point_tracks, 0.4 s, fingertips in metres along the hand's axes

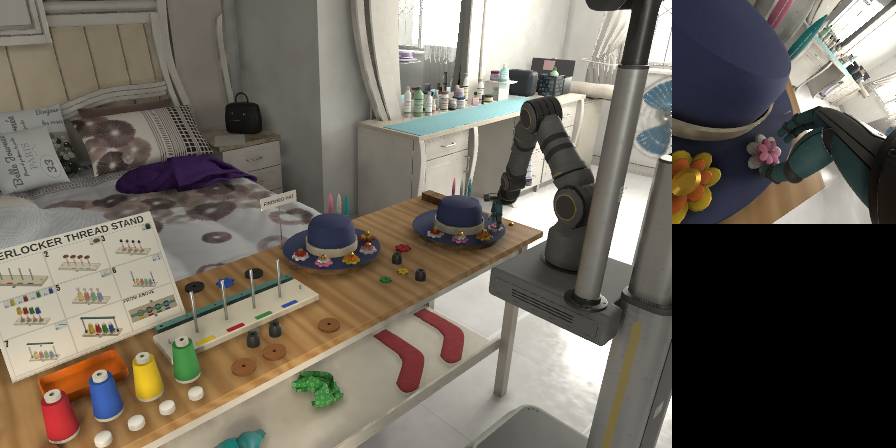R 568 -9 1786, 2 92 40, 10 -40 91, 43, tips 13 12 104, 20 67 105, 5 67 105. Base. Camera 784, -2 -91 -40
0: (499.7, 188.3, 1.738)
1: (497.6, 224.0, 1.758)
2: (494.4, 217.0, 1.815)
3 thumb: (0.013, 0.012, 0.104)
4 index: (0.020, 0.067, 0.105)
5 middle: (0.005, 0.067, 0.105)
base: (0.000, 0.000, 0.000)

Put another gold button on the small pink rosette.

0: (500.4, 181.8, 1.728)
1: (498.4, 217.7, 1.748)
2: (495.1, 210.9, 1.805)
